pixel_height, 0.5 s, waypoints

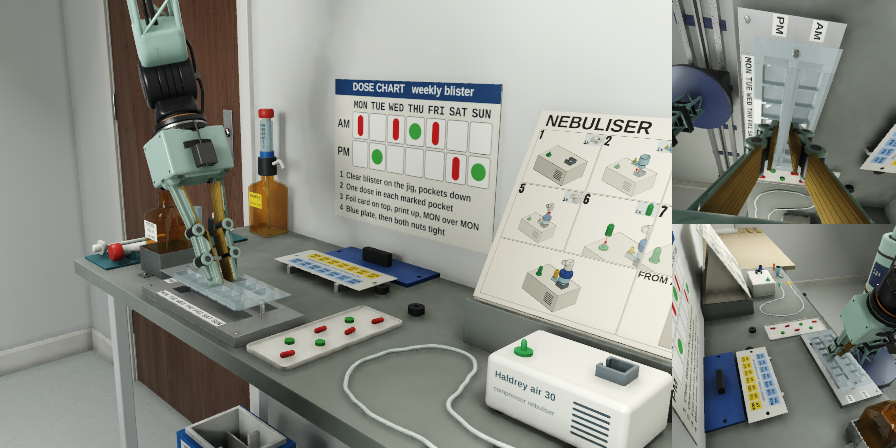R -192 342 1034, 28 91 -30, 74 -1 67, 18. Camera 408, 0 24 97, 100 0 0

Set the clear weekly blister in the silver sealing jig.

R220276054501501499499
